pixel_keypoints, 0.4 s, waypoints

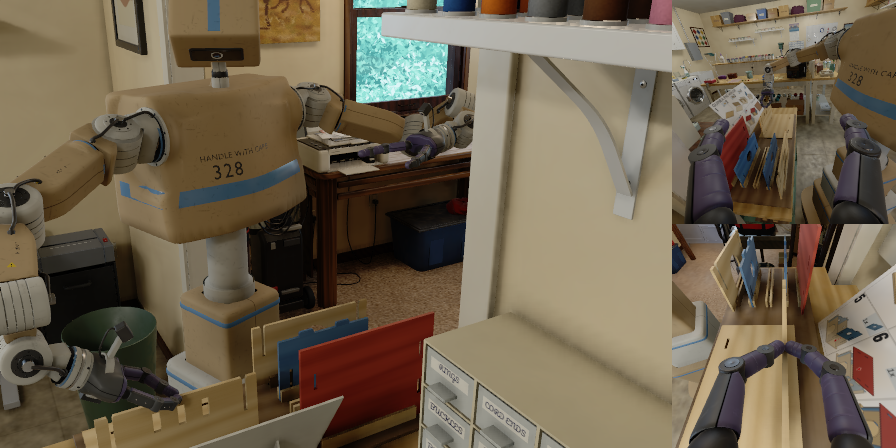R -259 271 1026, 72 39 57, 47 34 -82, 0, tips 0 -7 145, 0 8 146. L 106 -137 1361, -79 33 -52, -60 -23 77, 126, tips 0 75 146, 0 -74 147. Base. Camera 777, 0 -94 -35

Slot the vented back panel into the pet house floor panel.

R266732503334755503338766503t500524485i500463475 L590378500527393500573409500
